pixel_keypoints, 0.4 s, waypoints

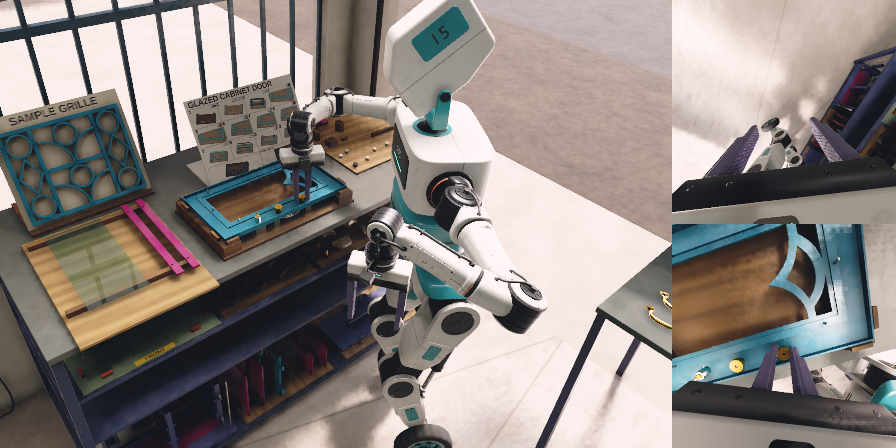R -107 -89 1811, -4 79 62, 97 -13 23, 22. L 85 209 1292, -4 79 61, -96 -19 18, 95. Base. Camera 1123, 4 -79 -61

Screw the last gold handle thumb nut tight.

R465408500457455503474457497 L541579500 B500500500
